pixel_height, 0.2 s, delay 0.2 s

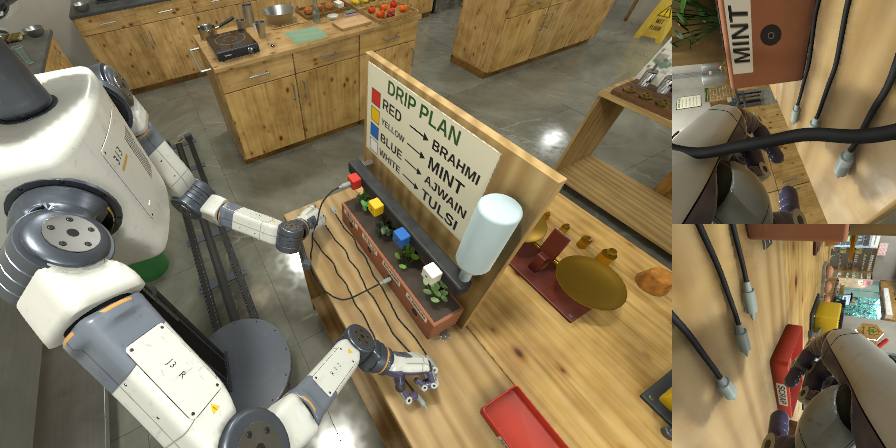R 159 820 156, 38 65 -66, 86 0 50, 12, tips 17 28 107, 17 67 108, 6 44 74, -10 40 66, -21 39 59. L -142 819 694, -37 64 67, -87 0 -48, 12, tips 17 -28 107, 18 -67 108, 6 -44 74, -10 -40 66, -21 -39 59. Base. Camera 885, -4 77 64, 100 5 0

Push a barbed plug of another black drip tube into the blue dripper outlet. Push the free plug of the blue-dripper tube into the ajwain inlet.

R424395064500503500501t500500500i499500500m500500500r500500500l500500499 L307221062500498500499t500500500i500499499m500501500r500500500l500500500 B500500500
